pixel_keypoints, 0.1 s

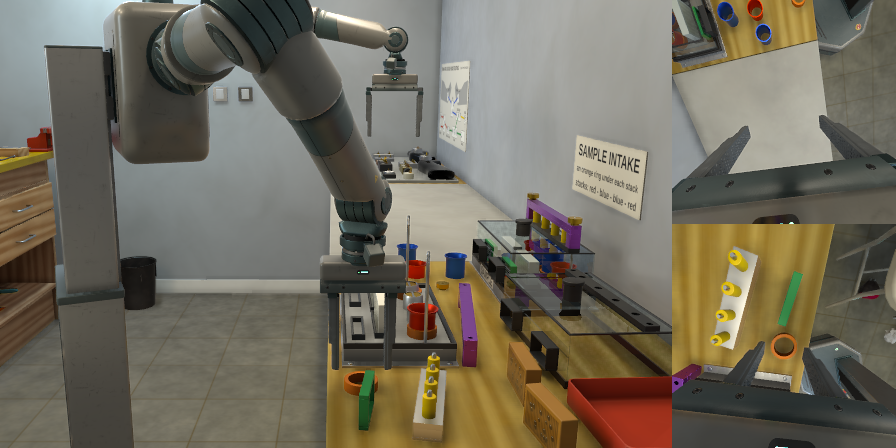R 40 214 1017, 0 98 22, -100 0 -1, 70. L 167 -267 1877, 0 97 22, -100 -2 6, 128. Base. Camera 483, 0 -98 -22

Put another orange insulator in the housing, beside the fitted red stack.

R525608504554715504494715504 L557300500531362500581363500
